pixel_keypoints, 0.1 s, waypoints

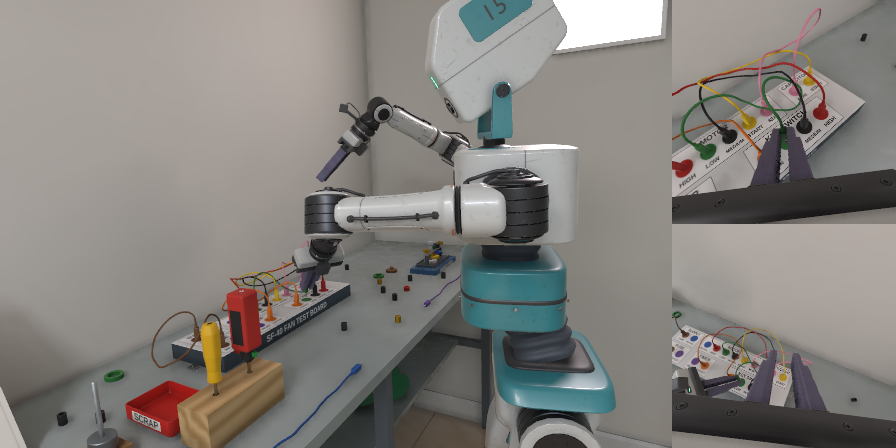R -39 -144 1391, -64 71 31, 26 -17 95, 24. L -83 174 1311, -27 61 75, 90 -13 42, 11. Base. Camera 1324, -6 -98 -17

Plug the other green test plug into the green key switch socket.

R512383499484429497488427503 L480558500473591498467593502 B500500500
